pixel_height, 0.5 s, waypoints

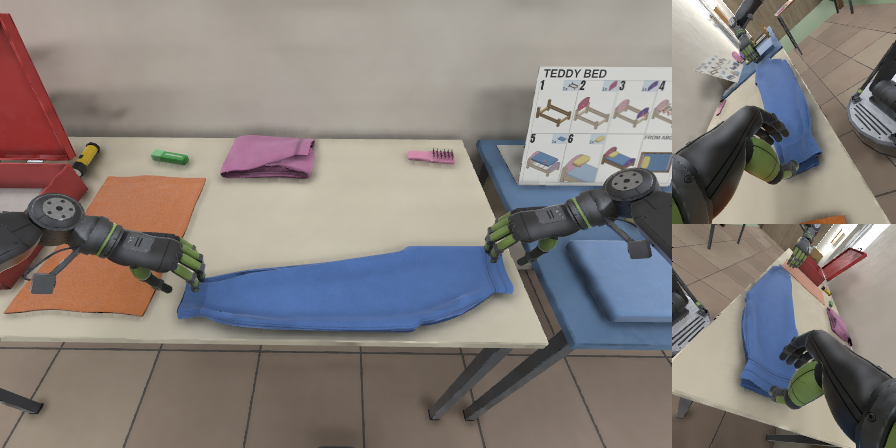R 351 539 391, -15 99 2, -98 -15 10, 44, tips 15 17 124, 21 76 125, 4 76 125, -12 77 122, -28 79 109. L -297 542 327, 15 99 0, -99 15 -5, 39, tips 15 -20 124, 21 -74 125, 4 -74 125, -13 -75 122, -28 -77 109. Base. Head 0 48. Camera 611, 0 74 67, 100 0 0

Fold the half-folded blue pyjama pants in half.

R502268023501491504501t500500500i500500500m500500500r500499500l500500500 L185295024501509496501t500500500i500500500m500500500r500499500l500500500
